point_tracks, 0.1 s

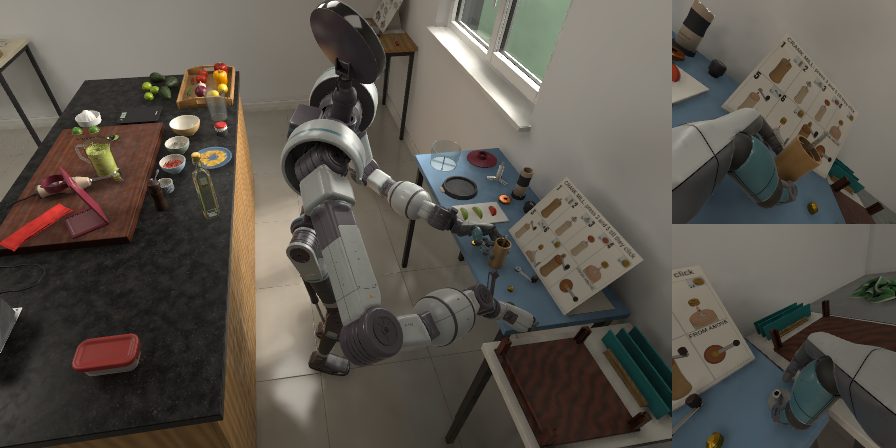R 621 308 1359, 49 18 85, 70 50 -51, 23, tips 21 27 153, 22 88 155, 9 54 93. L 611 106 1527, 41 79 -46, -91 28 -31, 28, tips 21 -24 153, 22 -90 154, 9 -55 78. Base. Camera 2036, 0 -73 -69
0: (516.3, 315.5, 1.257)
1: (514.2, 310.9, 1.370)
2: (526.3, 318.8, 1.348)
3: (0.021, 0.027, 0.153)
4: (0.022, 0.088, 0.155)
5: (0.009, 0.054, 0.093)
10: (478.9, 225.7, 1.582)
11: (492.0, 253.0, 1.520)
12: (502.0, 249.1, 1.535)
13: (0.021, -0.024, 0.153)
14: (0.022, -0.090, 0.154)
15: (0.009, -0.055, 0.078)
base: (0.000, 0.000, 0.000)

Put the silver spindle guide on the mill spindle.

0: (516.6, 315.5, 1.270)
1: (514.7, 311.1, 1.383)
2: (526.6, 318.8, 1.361)
10: (478.9, 225.7, 1.582)
11: (493.6, 252.3, 1.522)
12: (500.4, 249.6, 1.533)
13: (0.022, -0.038, 0.150)
14: (0.024, -0.076, 0.152)
